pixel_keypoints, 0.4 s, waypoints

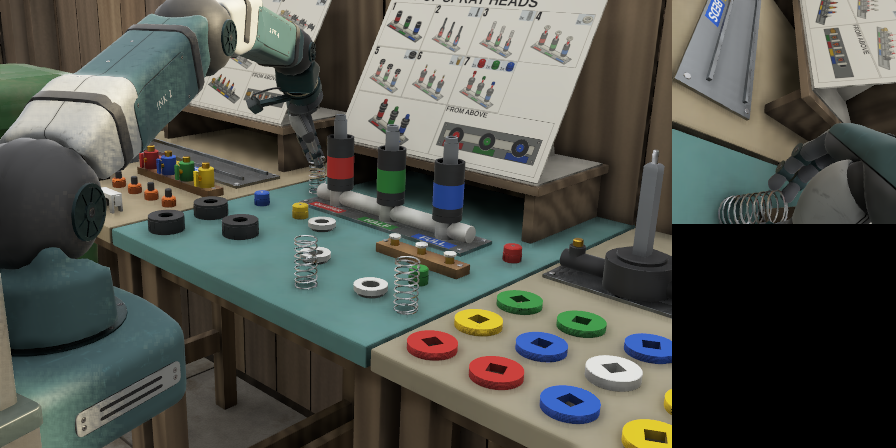R -36 -121 1461, 32 89 34, -14 -31 94, 29, tips 15 24 125, 24 68 125, 7 68 125. Base. Camera 413, 1 -95 -32

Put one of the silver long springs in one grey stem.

R457305500480402506479395495t501512497i499495499m500495498 B500500500
